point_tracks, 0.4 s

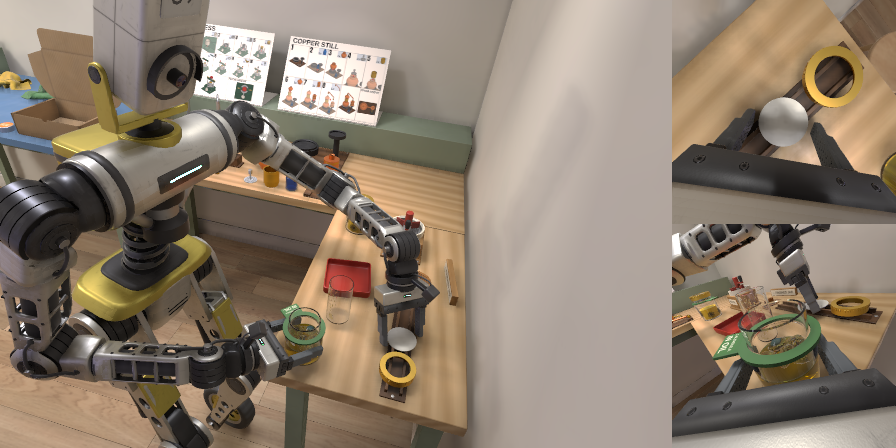R -64 236 864, 80 -10 59, 55 52 -66, 80. L 146 247 914, 4 96 28, -93 14 -33, 79. Base. Camera 735, 9 -82 -57
0: (252.1, 351.6, 0.794)
1: (293.3, 319.3, 0.897)
2: (316.9, 352.4, 0.832)
10: (400.7, 284.4, 0.880)
11: (380.7, 339.0, 0.897)
12: (419.7, 329.0, 0.930)
base: (0.000, 0.000, 0.000)

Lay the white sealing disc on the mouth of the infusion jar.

0: (252.2, 351.6, 0.794)
1: (293.6, 319.7, 0.896)
2: (316.6, 351.9, 0.833)
10: (400.7, 284.4, 0.880)
11: (382.0, 338.7, 0.898)
12: (418.5, 329.3, 0.929)
